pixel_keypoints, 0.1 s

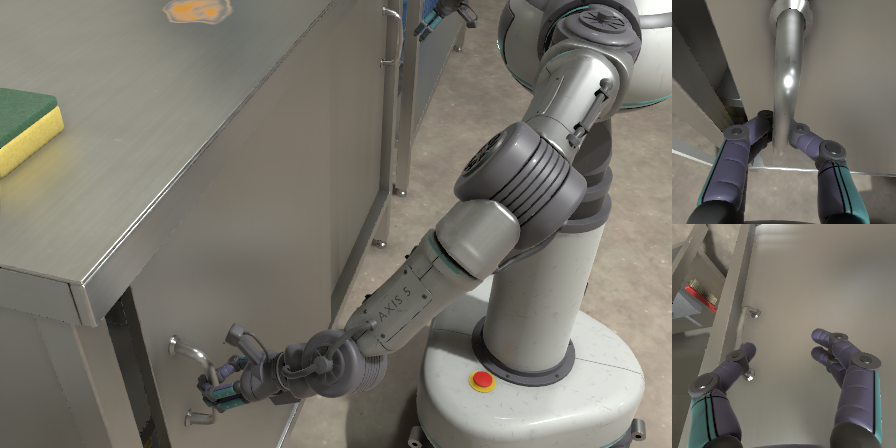R 177 -384 1334, -48 45 75, -50 57 -66, 40, tips 0 -26 96, 8 25 97, -8 25 97. L -134 168 711, -83 24 51, 29 -59 76, 0, tips 0 2 95, 8 0 94, -8 -5 97. Camera 1206, 0 -79 -61

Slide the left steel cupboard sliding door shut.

R629154525595199524581216523t500500500i500500500m500500500 L459747468368760468360782467t500488494i500506497m500515491
